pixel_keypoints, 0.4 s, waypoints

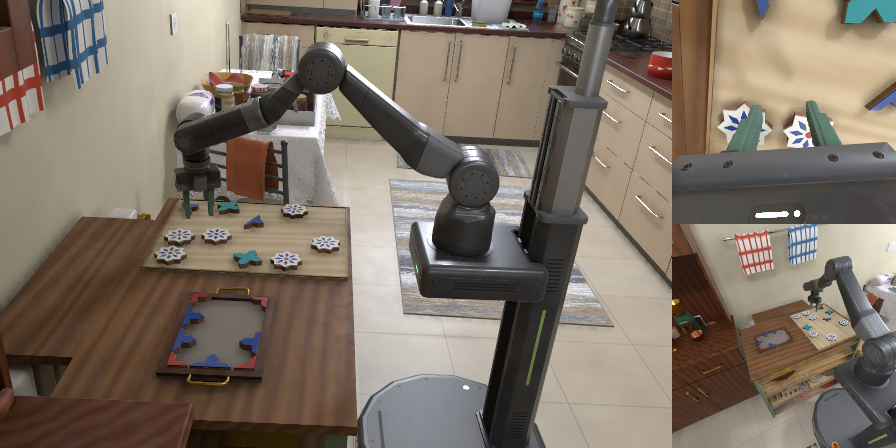R -358 -31 1662, -5 90 44, 93 -12 34, 48. Base. Camera 787, 5 -90 -44

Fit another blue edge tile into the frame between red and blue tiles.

R354400565343462562367458564
